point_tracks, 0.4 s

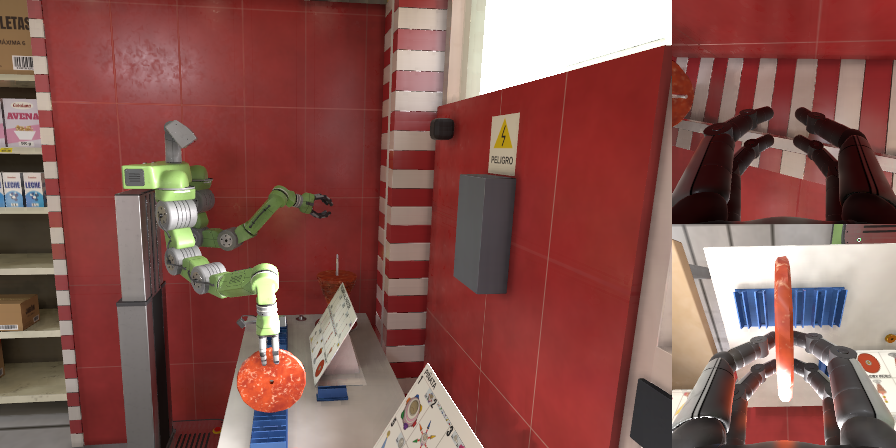R -198 409 1311, 4 98 19, -12 -18 98, 8, tips 19 -11 145, 18 13 146, -18 12 146, -18 -12 146. L -41 -74 2004, 81 18 56, 23 -97 -3, 23, tips 19 19 146, 18 -20 147, -18 -20 147, -18 20 147. Base. Camera 864, 1 -98 -17
0: (266.9, 320.7, 1.289)
1: (269.5, 360.1, 1.298)
2: (269.7, 355.7, 1.325)
3: (0.019, -0.011, 0.145)
4: (0.018, 0.013, 0.146)
5: (-0.018, 0.012, 0.146)
6: (-0.018, -0.012, 0.146)
10: (304.2, 201.8, 1.937)
11: (327.3, 202.6, 2.004)
12: (325.2, 211.6, 2.005)
13: (0.019, 0.019, 0.146)
14: (0.018, -0.020, 0.147)
15: (-0.018, -0.020, 0.147)
16: (-0.018, 0.020, 0.147)
base: (0.000, 0.000, 0.000)

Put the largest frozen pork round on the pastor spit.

0: (278.8, 297.3, 1.326)
1: (286.8, 332.7, 1.353)
2: (286.4, 329.5, 1.372)
3: (0.018, 0.019, 0.126)
4: (0.018, -0.030, 0.114)
5: (-0.018, -0.030, 0.114)
6: (-0.018, 0.031, 0.114)
10: (304.1, 201.8, 1.938)
11: (327.2, 202.6, 2.004)
12: (325.1, 211.6, 2.005)
13: (0.019, 0.020, 0.147)
14: (0.018, -0.020, 0.146)
16: (-0.018, 0.020, 0.146)
